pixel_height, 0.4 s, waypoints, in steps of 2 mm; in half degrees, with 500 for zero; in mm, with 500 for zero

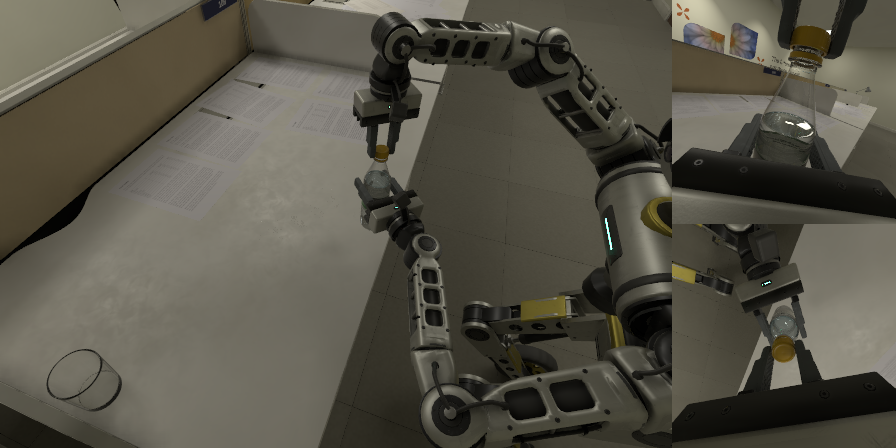R 95 437 586, 0 100 0, -95 0 -30, 30. L 87 536 603, -40 -8 91, 91 0 40, 57. Camera 1442, 1 75 66, 100 -1 0

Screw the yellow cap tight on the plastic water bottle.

R381148502501601501488 L372179454500500500495
